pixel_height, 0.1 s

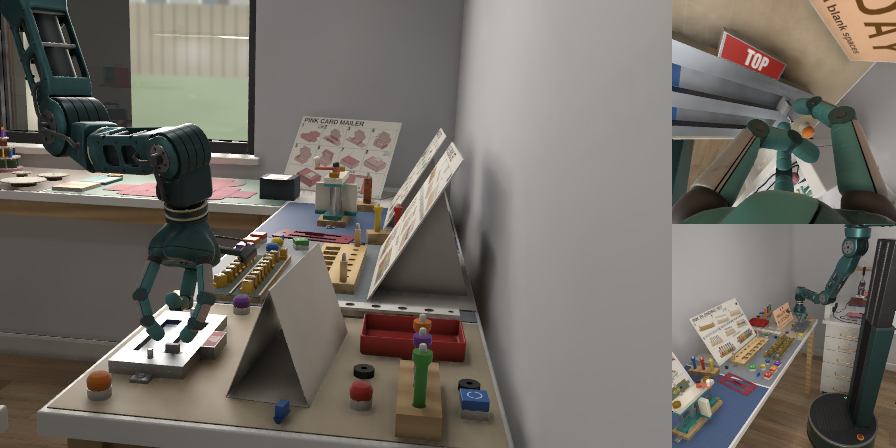R -205 328 847, -3 90 -44, -10 -44 -89, 32, tips 0 30 107, 19 11 153, -19 11 153. Base. Camera 372, 1 20 98, 100 -4 0

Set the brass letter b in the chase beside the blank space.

R180310059499489500499t500500499i501501500m500500500
